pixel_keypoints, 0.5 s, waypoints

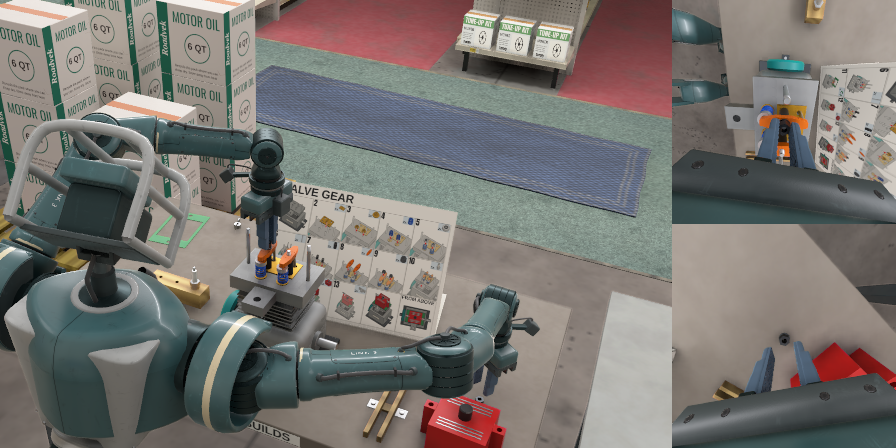R 297 323 1579, -4 84 54, 50 49 -72, 28. L -139 33 1571, -4 84 54, 54 -44 72, 15. Base. Camera 1165, 5 -84 -54

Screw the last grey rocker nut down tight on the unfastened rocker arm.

R653669500 L431447499436524491426522508 B500500500
